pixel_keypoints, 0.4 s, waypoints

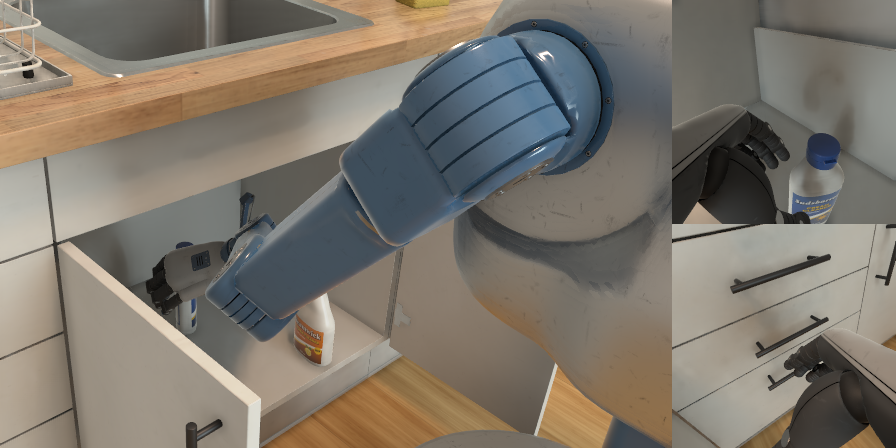R 414 -26 1623, -73 61 32, 4 -43 90, 136, tips 21 -16 175, 30 149 177, 6 149 178, -18 150 173, -40 147 146. L -322 130 1642, -23 44 87, 95 -8 30, 76, tips 21 -18 176, 30 -115 178, 5 -115 178, -18 -116 172, -39 -119 155. Camera 1105, 8 -86 -50

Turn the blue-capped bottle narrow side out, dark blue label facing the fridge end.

R737428500699504500685459500t500500500i500500500m500500500r500500500l500500500 L352545523368576520331581524t500490500i500507500m500506500r500506500l500506500
